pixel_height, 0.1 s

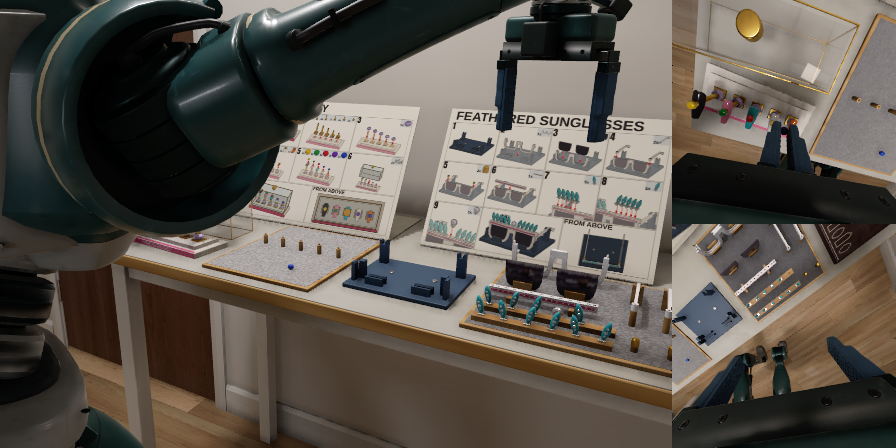R 248 80 680, 0 100 0, 61 0 -79, 110. L -278 265 1114, 0 100 1, 91 0 -42, 10. Base. Camera 376, 0 28 96, 100 -1 0

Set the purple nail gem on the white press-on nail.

R547125297 L184201092500500501490 B500500500
